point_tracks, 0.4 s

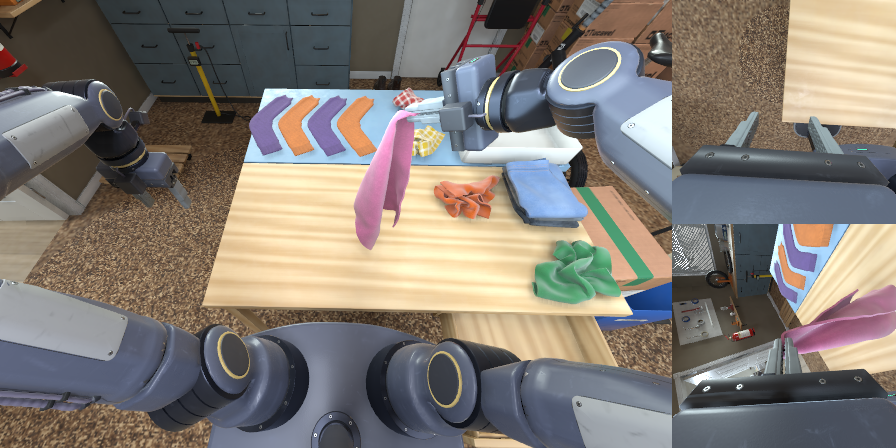R 132 -185 443, -57 -24 79, 35 79 50, 3. L -364 -49 574, 0 54 84, 100 3 -2, 72. Base. Camera 1528, 0 -54 -84
0: (487.7, 104.0, 0.349)
1: (412.8, 104.7, 0.438)
2: (415.6, 118.5, 0.449)
10: (129.6, 159.0, 0.473)
11: (187.0, 200.9, 0.573)
12: (145.1, 199.7, 0.575)
base: (0.000, 0.000, 0.000)

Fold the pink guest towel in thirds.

0: (463.4, 96.8, 0.350)
1: (393.1, 100.4, 0.439)
2: (396.1, 112.4, 0.449)
10: (129.7, 158.9, 0.474)
11: (187.1, 200.8, 0.573)
12: (145.2, 199.7, 0.576)
